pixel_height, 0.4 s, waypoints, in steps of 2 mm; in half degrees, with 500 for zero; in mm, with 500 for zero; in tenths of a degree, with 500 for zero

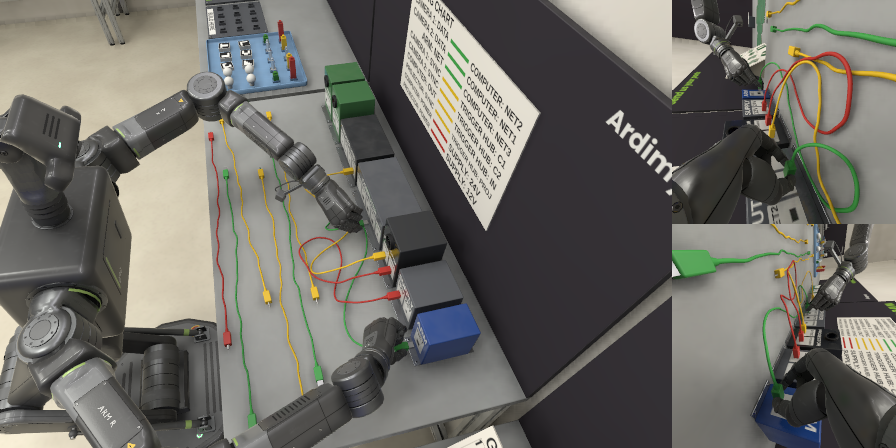R 137 847 358, 69 70 17, -24 0 97, 3, tips 16 35 124, 16 61 125, 7 45 63, -10 43 56, -22 42 50. L 58 848 689, 68 71 17, -24 0 97, 4, tips 15 -33 124, 16 -60 125, 6 -45 63, -10 -43 56, -21 -41 51. Base. Camera 1777, 0 78 63, 100 0 0

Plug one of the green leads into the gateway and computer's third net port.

R403344466502498503497t502516495i502484494m500499501r500500500l500500501 L360221465493502499496t502492498i501507498m500500500r500500500l500500500 B500500500
